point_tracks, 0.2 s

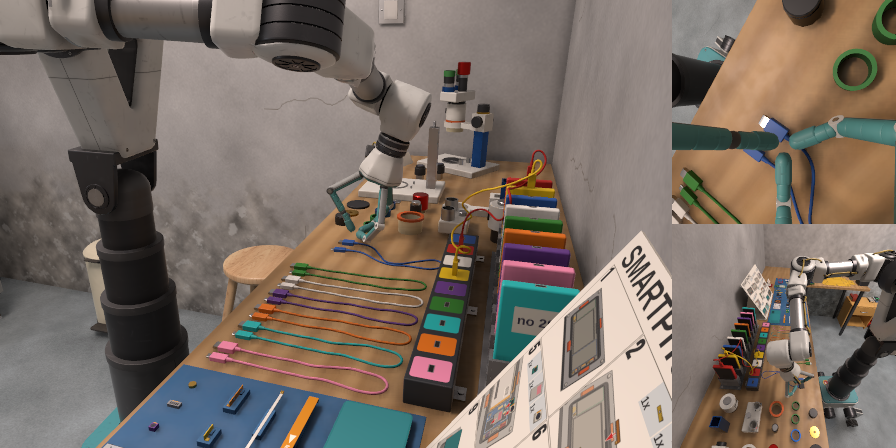R 36 37 1029, -32 85 41, 92 39 -9, 12, tips 0 -12 167, 11 6 168, -11 6 167. Base. Camera 409, -1 -93 -36
0: (373.1, 189.4, 0.980)
1: (345.3, 238.0, 1.030)
2: (359.6, 244.1, 1.027)
3: (0.000, -0.012, 0.167)
4: (0.011, 0.006, 0.168)
5: (-0.011, 0.006, 0.167)
base: (0.000, 0.000, 0.000)

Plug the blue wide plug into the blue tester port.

0: (372.7, 197.0, 0.986)
1: (345.2, 244.9, 1.037)
2: (359.5, 250.9, 1.034)
3: (0.000, -0.012, 0.168)
4: (0.011, 0.007, 0.168)
5: (-0.011, 0.006, 0.168)
